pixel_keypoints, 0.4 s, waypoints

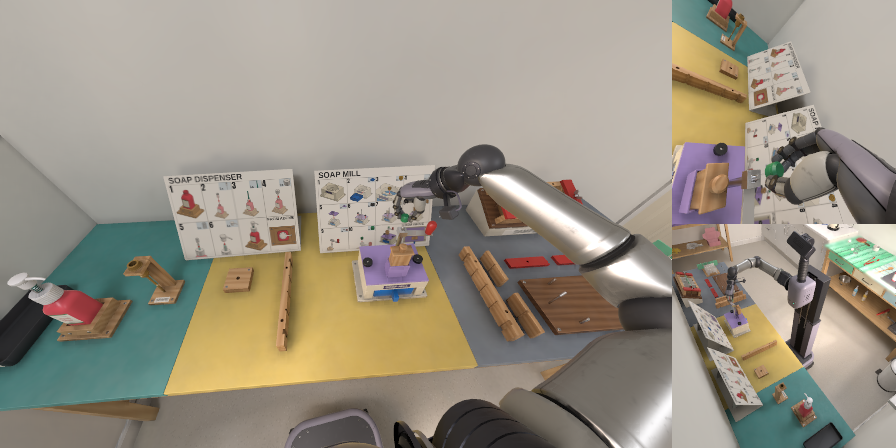R 173 -19 554, 3 68 74, -76 -47 46, 12, tips 12 27 104, 20 52 105, 5 52 105, -9 36 47. Base. Head -12 46. Camera 683, 0 -70 -72

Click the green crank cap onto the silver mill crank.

R580430505572491510565487500t502515495i499492497m500494497r500500500 B500500500
